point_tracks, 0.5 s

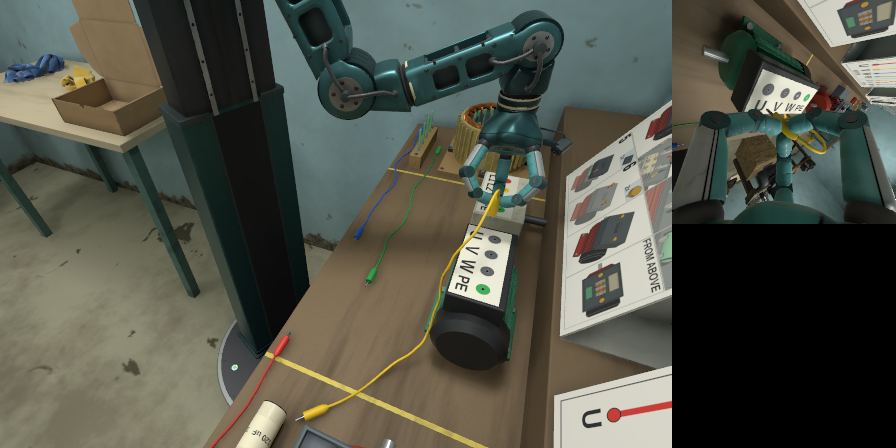R 250 -26 602, -21 98 3, -37 -5 -93, 10, tips 0 -12 133, 12 7 135, -12 7 135. Base. Camera 1355, -5 -76 -65
0: (510.3, 131.8, 0.598)
1: (493.2, 207.6, 0.616)
2: (493.6, 205.8, 0.588)
3: (0.000, -0.012, 0.133)
4: (0.012, 0.007, 0.135)
5: (-0.012, 0.007, 0.135)
base: (0.000, 0.000, 0.000)

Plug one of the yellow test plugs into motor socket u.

0: (519.5, 147.5, 0.598)
1: (499.0, 222.0, 0.607)
2: (499.9, 220.7, 0.588)
3: (0.000, -0.013, 0.134)
4: (0.006, 0.003, 0.130)
5: (-0.005, 0.004, 0.130)
